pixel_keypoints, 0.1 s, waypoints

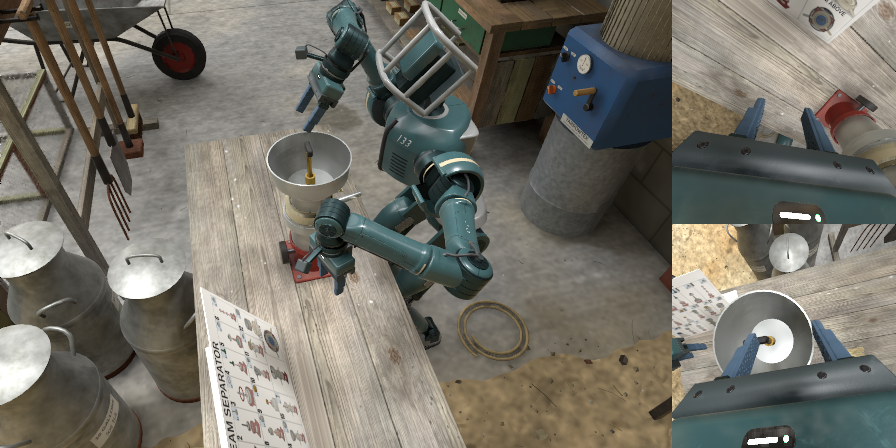R -76 -261 1123, -53 67 52, -26 -72 65, 74. L -11 128 1055, -2 67 74, -56 -62 55, 52. Base. Camera 1854, 1 -68 -74

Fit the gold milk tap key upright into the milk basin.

R489268522467345520460313520 L494533499485567499502599499 B500499500
